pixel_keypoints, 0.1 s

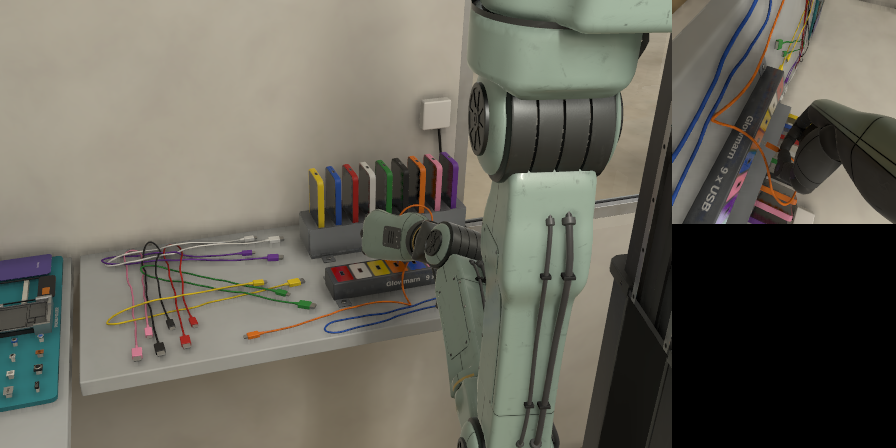R 111 26 1390, 25 -7 97, -96 -11 24, 0, tips 23 48 130, 25 63 132, 8 54 75, -14 52 67. Camera 1612, -1 -88 -47

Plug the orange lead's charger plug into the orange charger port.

R549534502567526502556524502t502516490i504485490m500500500r500500500
